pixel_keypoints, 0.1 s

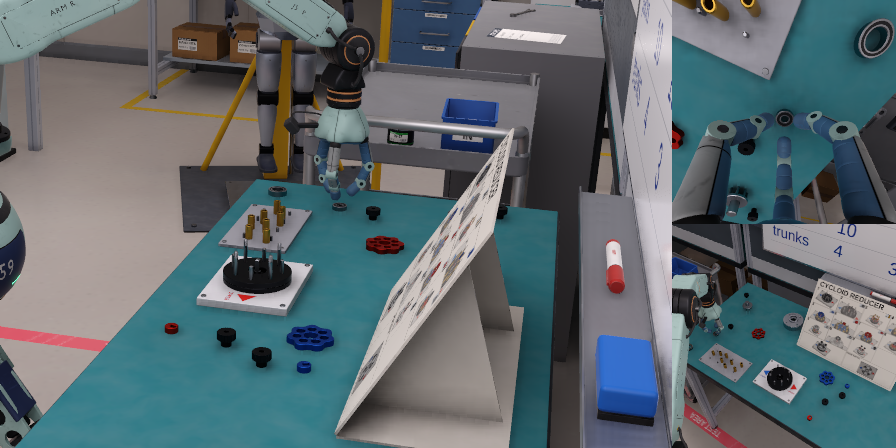R 6 -63 1961, -5 94 34, 28 -32 91, 27, tips 0 -22 147, 18 11 147, -18 11 147. Base. Camera 656, 5 -94 -34

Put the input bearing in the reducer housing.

R506349501499455500507441502t500500500i501500499m499500499
